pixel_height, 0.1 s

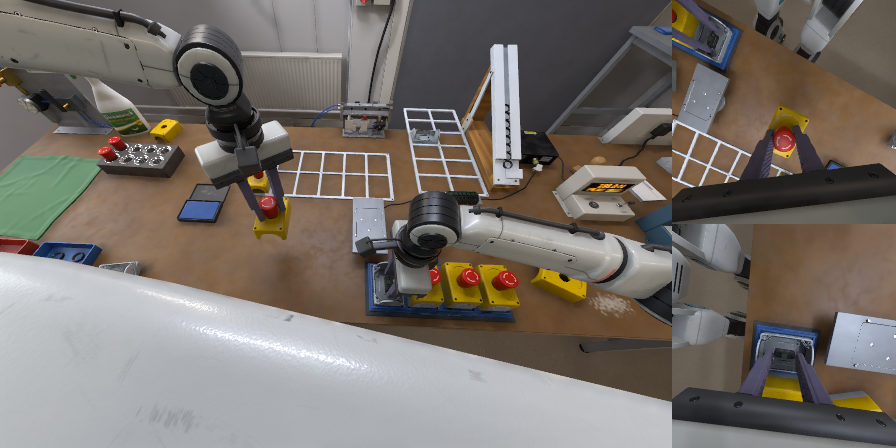R 128 507 164, 0 100 0, 5 0 100, 43. L -136 373 276, 0 100 -1, -84 -1 -54, 35. Base. Head 13 57. Camera 546, 0 84 54, 100 0 0

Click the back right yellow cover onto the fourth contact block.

R392280050500500500507 L269208173500500500490 B500500500
